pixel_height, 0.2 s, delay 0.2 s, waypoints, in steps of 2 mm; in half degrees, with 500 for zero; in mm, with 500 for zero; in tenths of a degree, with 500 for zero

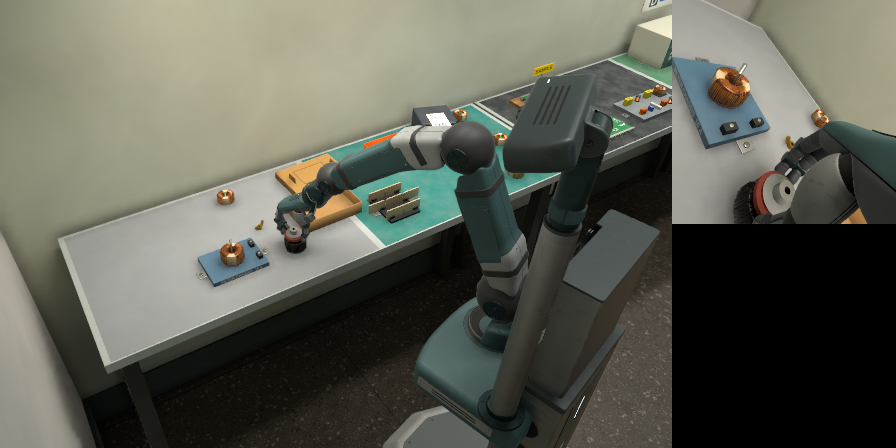R -105 995 1144, 0 100 0, -83 0 56, 45, tips 16 15 124, 21 75 125, 4 75 125. Base. Camera 1868, 0 64 76, 100 0 0

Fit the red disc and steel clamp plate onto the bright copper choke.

R280219463500500500486t501514498i500492499m500494498 B501500500
